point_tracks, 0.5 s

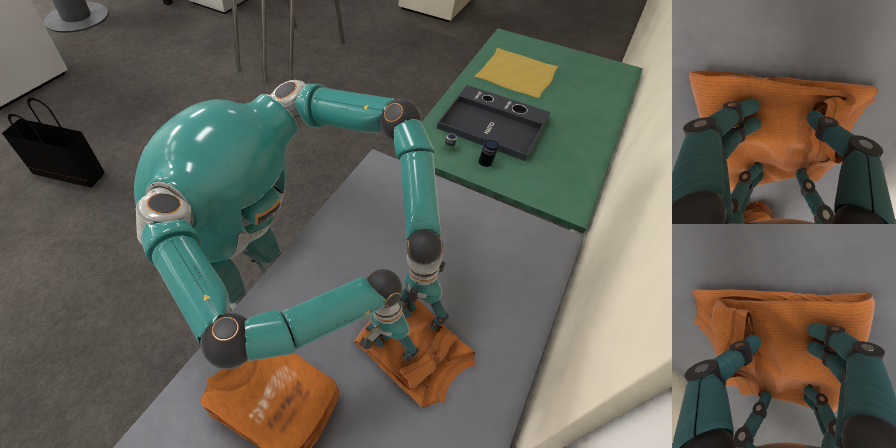R 134 283 1002, 18 68 71, -71 -40 58, 51, tips 0 -35 145, 12 34 147, -12 34 147. L 208 223 1051, 11 75 65, 72 40 -57, 51, tips 0 35 146, 12 -34 147, -12 -34 147. Base. Camera 1000, 0 -63 -78
0: (388.2, 318.3, 0.917)
1: (405.7, 354.9, 0.981)
2: (381.3, 337.3, 1.022)
3: (0.000, -0.035, 0.145)
4: (0.012, 0.034, 0.147)
5: (-0.012, 0.034, 0.147)
10: (422.2, 282.7, 0.972)
11: (433.6, 323.4, 1.030)
12: (409.0, 308.0, 1.071)
13: (0.000, 0.035, 0.146)
14: (0.012, -0.034, 0.147)
15: (-0.012, -0.034, 0.147)
base: (0.000, 0.000, 0.000)

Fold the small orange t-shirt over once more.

0: (388.1, 318.7, 0.919)
1: (405.6, 355.3, 0.983)
2: (381.2, 337.7, 1.024)
3: (0.000, -0.035, 0.146)
10: (422.0, 283.5, 0.975)
11: (433.4, 324.0, 1.033)
12: (408.7, 308.6, 1.074)
